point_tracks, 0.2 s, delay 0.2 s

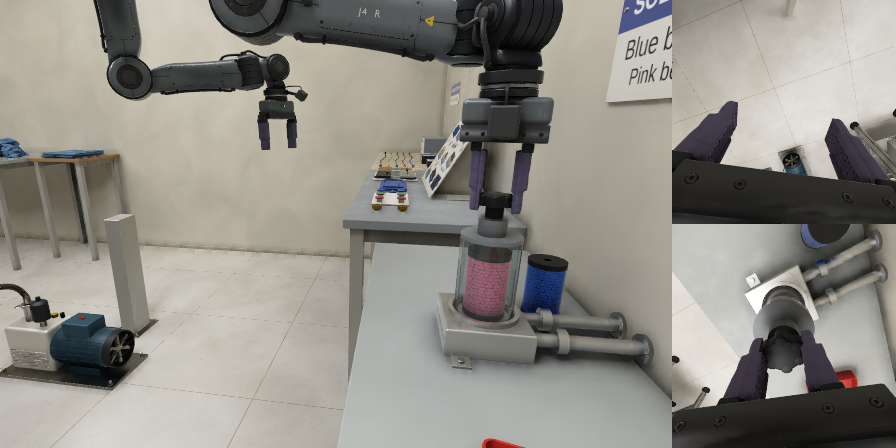R 202 -29 480, 0 96 26, 91 11 -41, 37. L -166 -231 1108, 3 97 23, -63 20 -75, 94. Base. Camera 297, 0 -96 -27
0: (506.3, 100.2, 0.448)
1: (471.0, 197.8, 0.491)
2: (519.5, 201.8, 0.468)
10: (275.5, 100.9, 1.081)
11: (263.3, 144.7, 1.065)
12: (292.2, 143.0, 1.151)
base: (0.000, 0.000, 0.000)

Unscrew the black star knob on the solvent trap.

0: (505.3, 101.0, 0.448)
1: (477.6, 200.5, 0.479)
2: (508.2, 200.3, 0.482)
10: (275.4, 100.9, 1.081)
11: (263.2, 144.7, 1.066)
12: (292.1, 143.1, 1.151)
